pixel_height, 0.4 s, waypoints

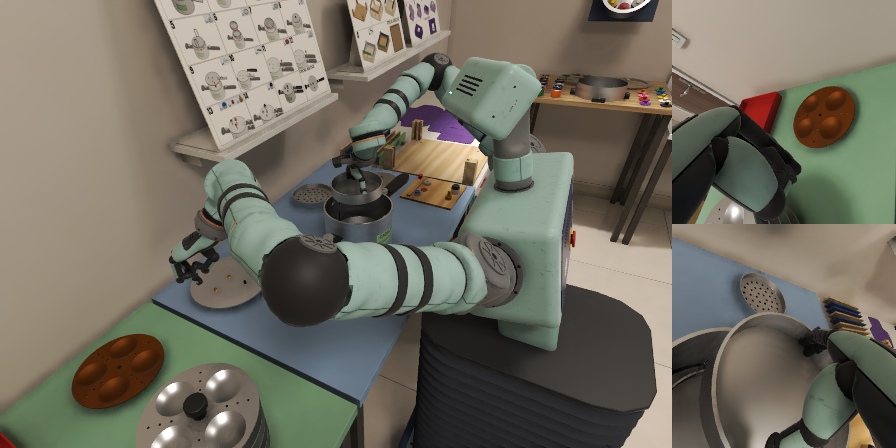R 27 518 924, 2 100 -7, -19 8 98, 81, tips 1 -11 99, 17 110 90, 3 107 94. L -277 469 527, 0 100 0, 94 0 34, 0, tips 18 -37 68, 15 -40 104, 5 -37 63. Base. Camera 685, -3 56 83, 100 5 0

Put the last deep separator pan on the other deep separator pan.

R356194169500503500500t510460463i502506494m501528472 L198279217t500500500i500499500m500500500 B500500500
